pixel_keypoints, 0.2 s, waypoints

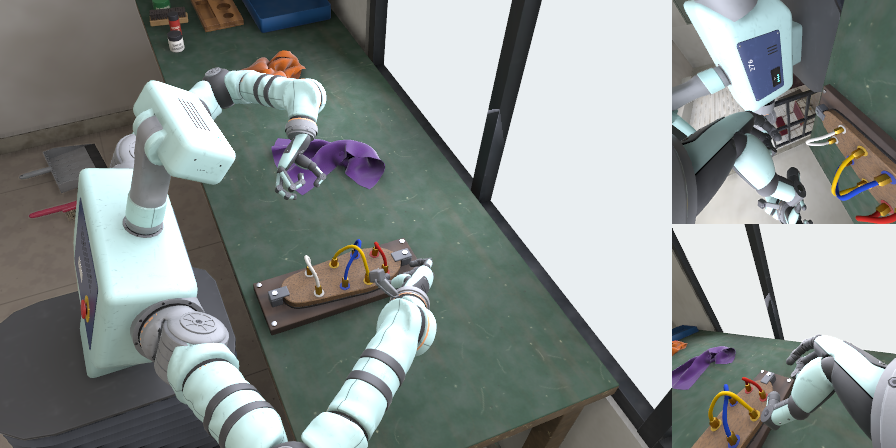R 112 83 1158, -43 -15 89, 86 -38 35, 28, tips 13 11 91, 13 68 92, 6 36 62. L -57 -60 1271, 51 86 -3, 79 -45 41, 28, tips 12 -12 90, 13 -68 92, 5 -37 62. Base. Camera 1084, 0 -67 -74

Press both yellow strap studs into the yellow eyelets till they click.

done
